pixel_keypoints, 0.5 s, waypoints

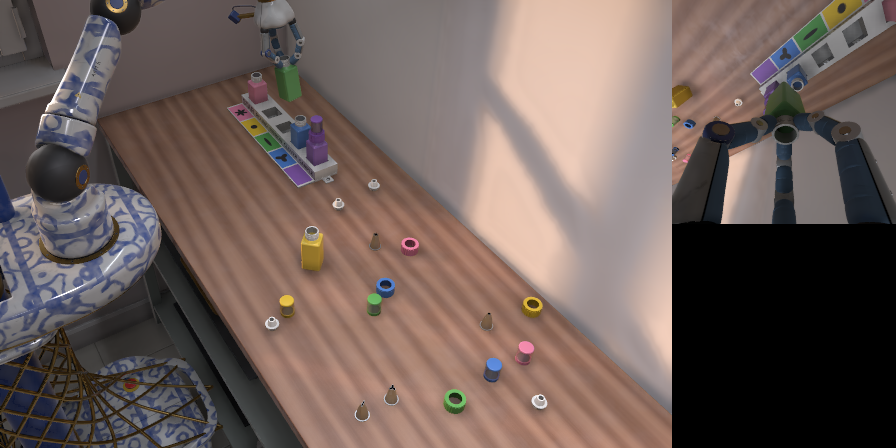R -121 -382 1611, 17 77 61, 58 -58 57, 21, tips 0 -17 145, 17 10 146, -16 10 146. Base. Camera 1110, 1 -73 -69

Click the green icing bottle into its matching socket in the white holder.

R430204571438276571445269565t500522487i467482476m534484475
